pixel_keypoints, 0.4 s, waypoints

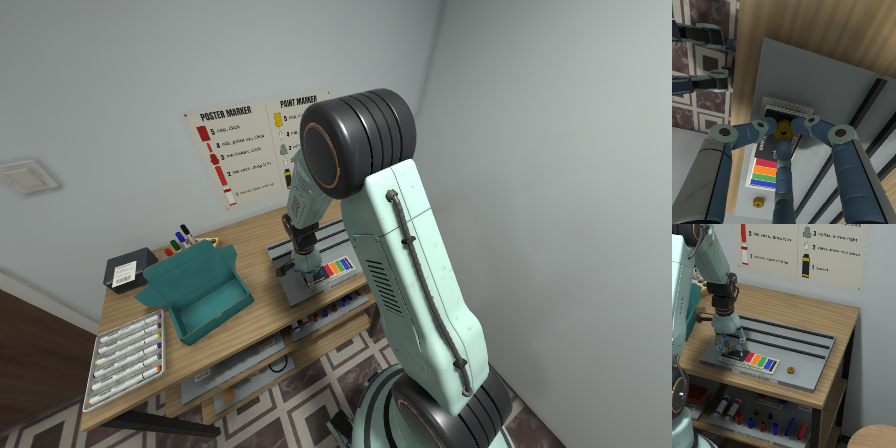R -91 174 750, 0 71 70, -25 -68 69, 20, tips 0 -18 146, 15 9 145, -15 9 145. Base. Camera 713, 0 -71 -70

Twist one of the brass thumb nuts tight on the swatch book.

R469543500469580509474573491t500506497i493496497m507495496 B500500500
